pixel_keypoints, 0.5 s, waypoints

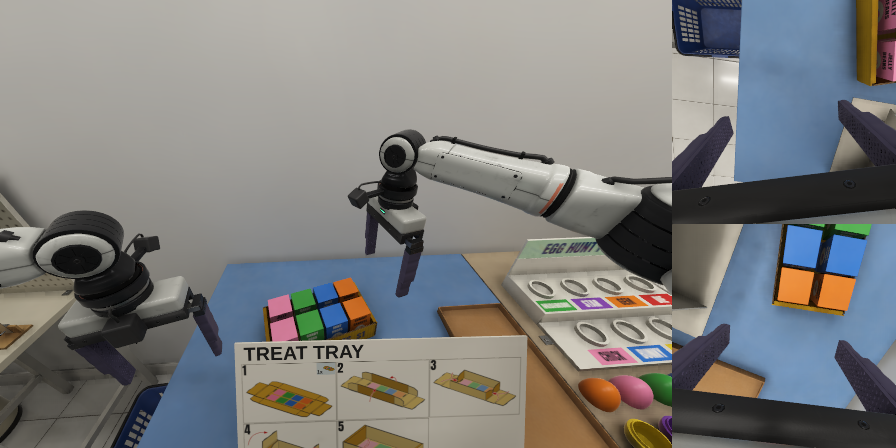R 110 99 506, 0 84 54, -35 -51 79, 128. L -286 239 395, 0 84 54, 94 -18 28, 128. Base. Camera 1377, 0 -84 -54

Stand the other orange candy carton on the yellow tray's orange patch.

done
